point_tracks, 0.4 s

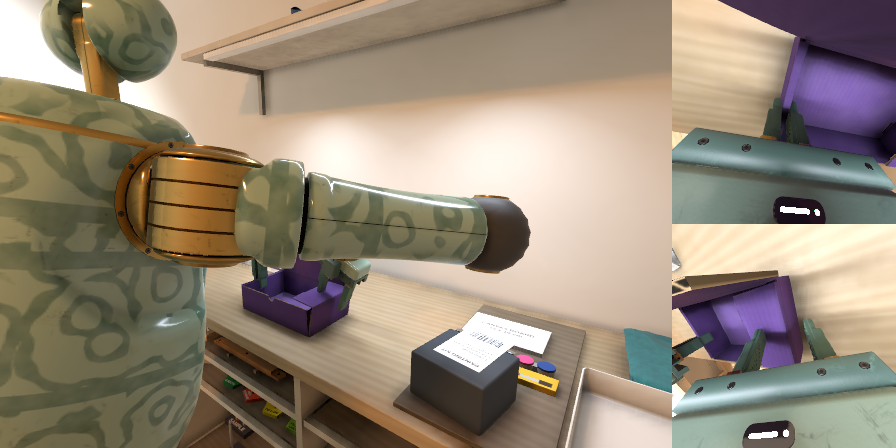R -8 158 778, -23 83 51, 71 50 -50, 54. L -196 151 913, 1 98 22, 78 13 -62, 8. Base. Camera 394, -1 -98 -21
0: (344.3, 251.3, 0.717)
1: (319.8, 284.4, 0.796)
2: (343.4, 304.4, 0.759)
10: (256.7, 236.6, 0.887)
11: (263.1, 282.5, 0.904)
12: (256.1, 280.0, 0.922)
base: (0.000, 0.000, 0.000)

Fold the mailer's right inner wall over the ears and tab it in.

0: (341.5, 253.6, 0.721)
1: (319.1, 285.6, 0.803)
2: (342.4, 305.4, 0.766)
10: (257.1, 239.0, 0.889)
11: (262.4, 284.5, 0.907)
12: (257.5, 282.8, 0.920)
